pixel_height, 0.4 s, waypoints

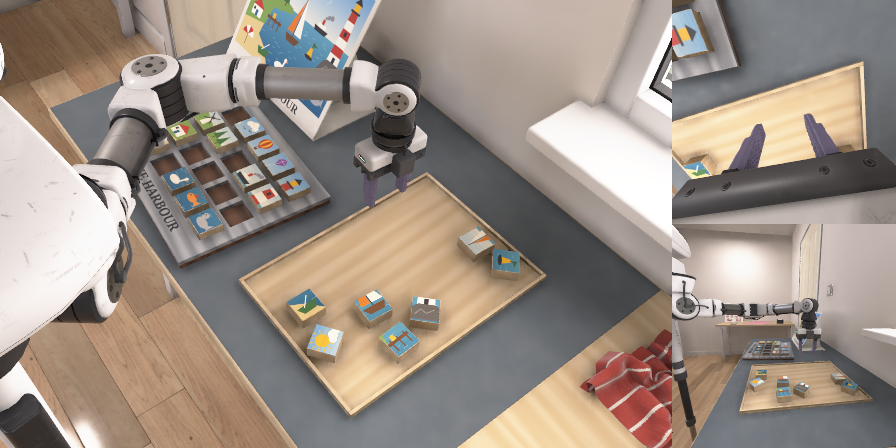R 107 898 833, 0 100 0, 84 0 55, 55. Base. Camera 982, 2 76 64, 100 -3 0

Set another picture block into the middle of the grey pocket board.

R471224064500498500500
